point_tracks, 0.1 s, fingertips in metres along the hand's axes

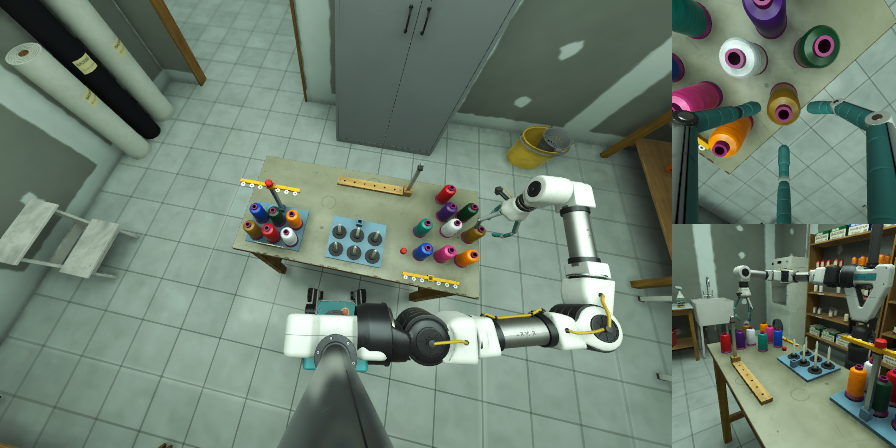R 604 9 941, 1 36 93, 100 -6 1, 65, tips 0 -39 200, 34 19 199, -34 19 199. Base. Camera 1033, -1 -36 -93
0: (505.9, 213.3, 0.829)
1: (475.3, 225.9, 0.940)
2: (496.3, 224.7, 0.941)
3 thumb: (0.000, -0.039, 0.200)
4 index: (0.034, 0.019, 0.199)
5 middle: (-0.034, 0.019, 0.199)
base: (0.000, 0.000, 0.000)

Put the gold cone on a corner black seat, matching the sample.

0: (502.8, 215.5, 0.845)
1: (473.0, 227.6, 0.956)
2: (493.8, 226.5, 0.957)
4 index: (0.034, 0.020, 0.199)
5 middle: (-0.034, 0.020, 0.199)
